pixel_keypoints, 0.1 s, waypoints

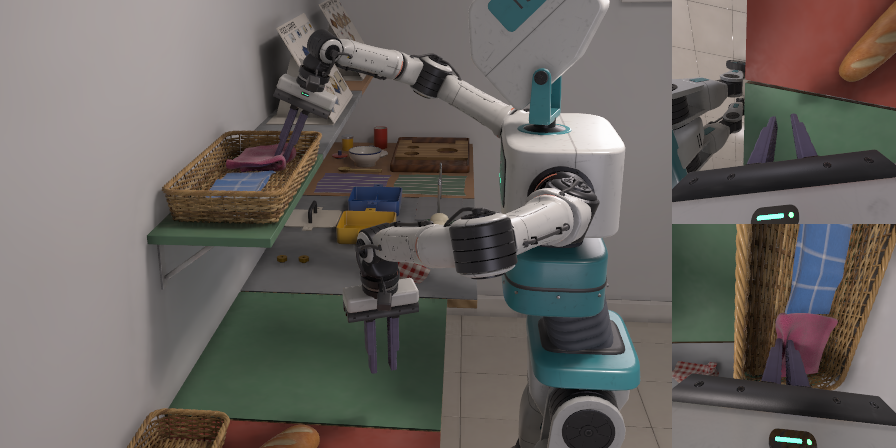R -120 -159 1955, -37 86 36, -92 -40 0, 7. L 87 259 1615, 5 87 48, -98 14 -14, 26. Base. Camera 892, -2 -95 -33

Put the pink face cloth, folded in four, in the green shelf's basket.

R467324500458402500440391500 L544626500 B500500500
